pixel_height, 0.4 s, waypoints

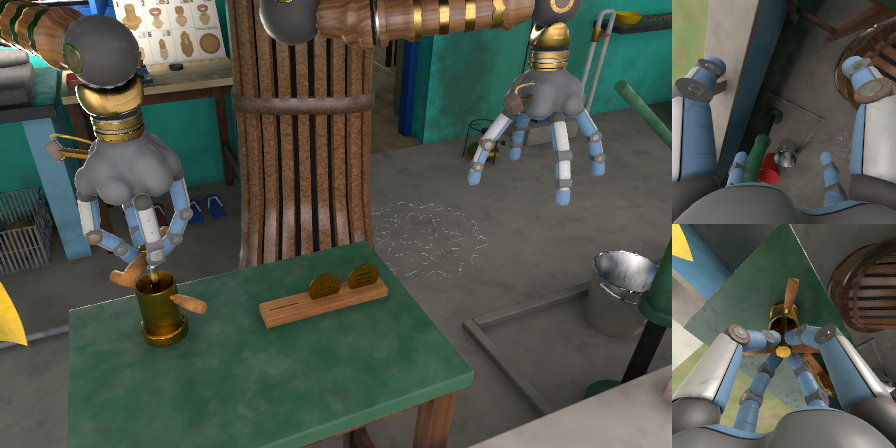R -272 445 622, 0 100 0, 86 0 51, 20, tips 0 -20 177, 19 -4 176, -2 19 177, -19 4 176. L 357 424 835, 7 99 -12, -100 6 -5, 195, tips 0 110 179, 110 0 179, 0 -110 179, -110 0 179. Base. Camera 609, 0 54 84, 100 -1 0

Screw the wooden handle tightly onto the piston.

R148252158500500500485t498522486i476519484m518472481r525480483 L535171184 B500500500
